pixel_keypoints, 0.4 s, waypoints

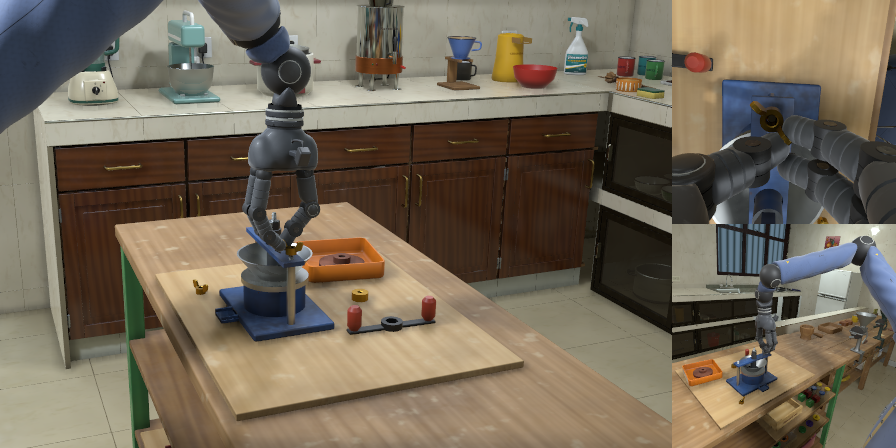R -88 21 1396, -4 98 22, -92 5 -39, 0, tips 0 -7 176, 15 8 178, -15 6 176. Base. Camera 616, 2 -95 -30

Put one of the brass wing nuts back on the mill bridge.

R447411500450520500439521500t500498500i500502500m500502500 B500500500
